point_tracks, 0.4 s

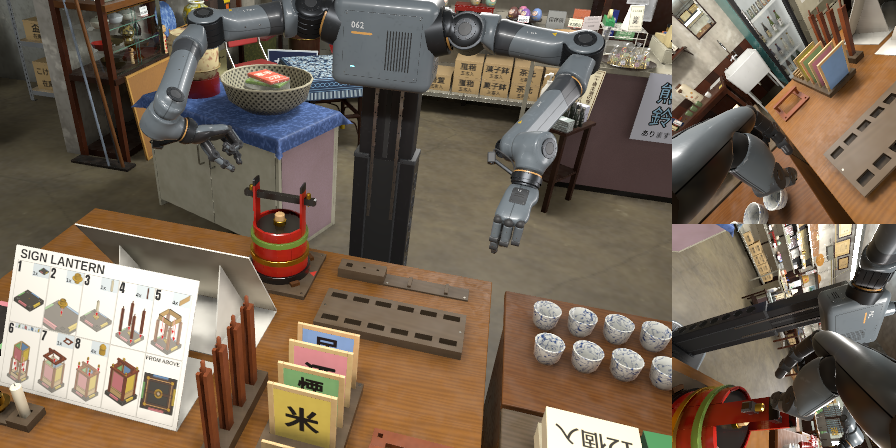R -263 -160 1465, 59 75 30, 52 -63 57, 8, tips 16 29 124, 25 64 125, 6 44 75, -13 41 66. L 361 45 1239, -4 85 52, 45 -45 77, 7, tips 16 -30 123, 25 -63 125, 6 -44 75, -13 -40 66. Base. Camera 938, 4 -86 -51
0: (203.4, 124.1, 1.429)
1: (230.3, 164.4, 1.457)
2: (237.1, 158.2, 1.473)
3: (0.016, 0.029, 0.124)
4: (0.025, 0.064, 0.125)
5: (0.006, 0.044, 0.075)
6: (-0.013, 0.041, 0.066)
10: (509.9, 195.4, 1.177)
11: (500.5, 240.6, 1.250)
12: (497.7, 246.4, 1.229)
13: (0.016, -0.030, 0.123)
14: (0.025, -0.063, 0.125)
15: (0.006, -0.044, 0.075)
16: (-0.013, -0.040, 0.066)
base: (0.000, 0.000, 0.000)

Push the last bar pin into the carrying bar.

0: (212.5, 138.9, 1.425)
1: (240.9, 177.9, 1.453)
2: (247.2, 171.4, 1.469)
4: (0.025, 0.063, 0.125)
5: (0.006, 0.044, 0.074)
10: (509.9, 195.6, 1.177)
11: (500.5, 240.6, 1.250)
12: (497.7, 246.6, 1.229)
